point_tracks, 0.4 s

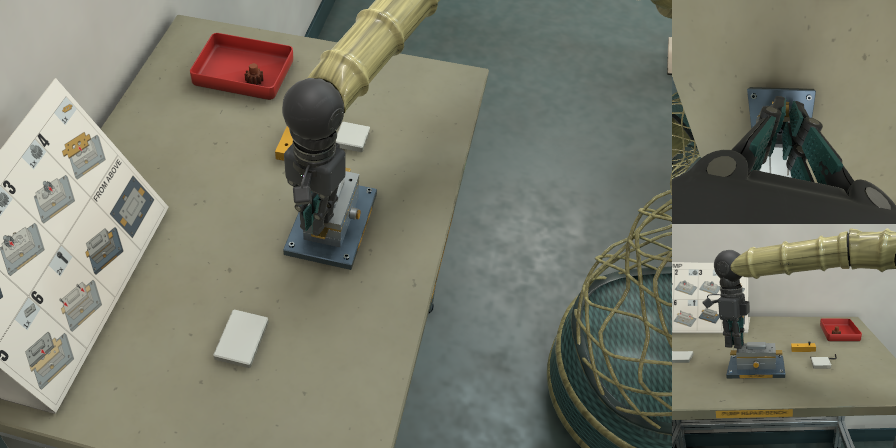R -31 -13 1373, 1 65 76, -86 -39 34, 9. Camera 1132, 0 -65 -76
0: (314.1, 162.9, 1.282)
1: (323.5, 218.2, 1.368)
2: (308.4, 211.3, 1.378)

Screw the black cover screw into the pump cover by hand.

0: (311.3, 161.6, 1.284)
1: (320.9, 220.9, 1.365)
2: (304.8, 205.8, 1.386)
